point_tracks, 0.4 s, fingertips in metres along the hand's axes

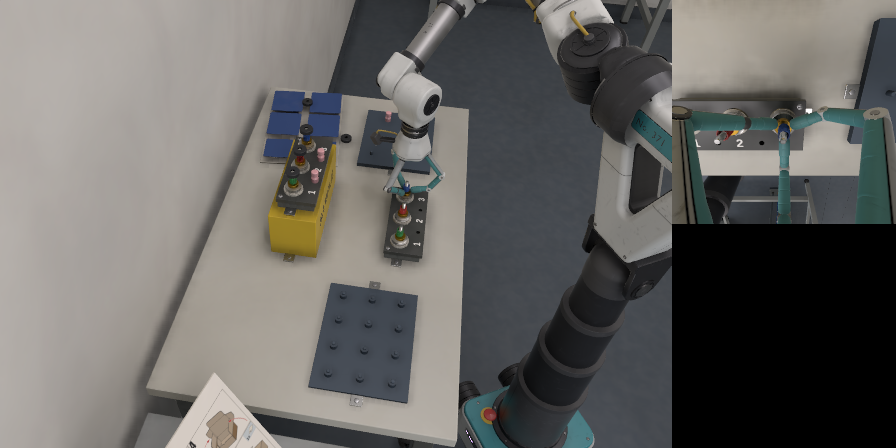R 167 -65 1464, -1 68 74, 64 -56 53, 19, tips 0 -16 167, 14 8 167, -14 8 167. Base. Camera 1063, 2 -67 -74
0: (409.1, 158.5, 1.376)
1: (399.3, 200.3, 1.454)
2: (408.6, 191.7, 1.474)
3 thumb: (0.000, -0.016, 0.167)
4 index: (0.014, 0.008, 0.167)
5 middle: (-0.014, 0.008, 0.167)
base: (0.000, 0.000, 0.000)

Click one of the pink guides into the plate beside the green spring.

0: (409.5, 155.7, 1.369)
1: (399.0, 198.4, 1.446)
2: (409.6, 188.6, 1.469)
3 thumb: (0.000, -0.019, 0.167)
4 index: (0.016, 0.009, 0.167)
5 middle: (-0.016, 0.010, 0.167)
